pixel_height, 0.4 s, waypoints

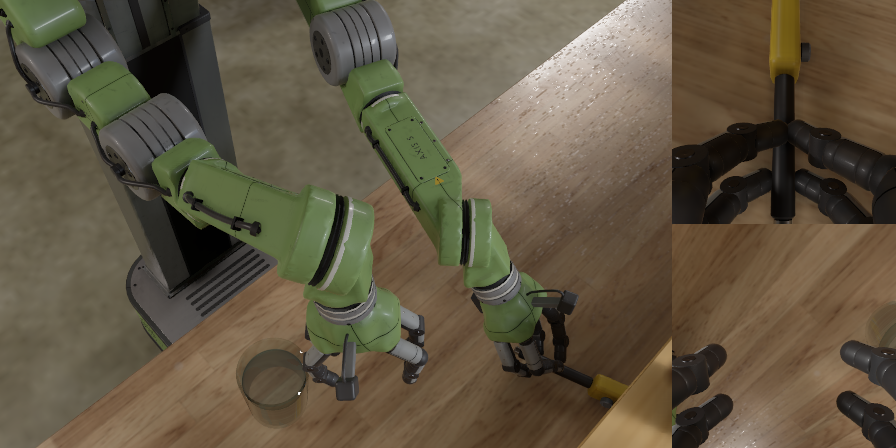R 40 691 291, 19 98 -1, -98 19 4, 71, tips 19 -43 146, 18 43 147, -18 43 147, -18 -43 147. L 287 826 352, 54 79 -29, -47 -1 -89, 0, tips 18 8 144, 18 -5 143, -18 -13 146, -18 13 146. Camera 859, 0 82 57, 100 0 0

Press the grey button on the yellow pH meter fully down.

R369360168500500500499t500500501i500501500m500500500r500500500 L545357033500500500507t500504501i500494502m500504499r500496499
